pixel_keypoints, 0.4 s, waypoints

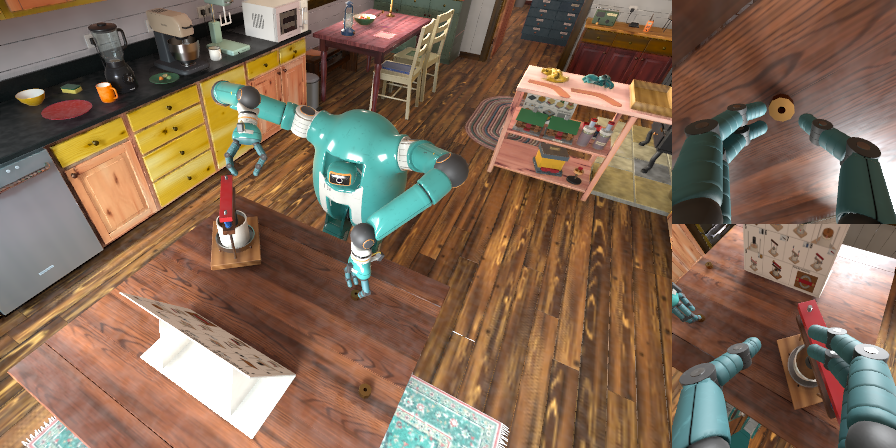R -284 -166 1146, -4 100 -6, -100 -4 -1, 50, tips 0 -34 145, 12 33 146, -12 33 146. L 67 205 1167, -4 74 68, 44 62 -65, 33, tips 0 24 144, 12 -26 145, -12 -26 146. Base. Camera 1898, 3 -74 -67

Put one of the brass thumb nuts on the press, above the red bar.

R411363500422420500397419500t500500500i500500500m500500500 L522568520524616515514593522t500508502i500495501m500495501 B500500500
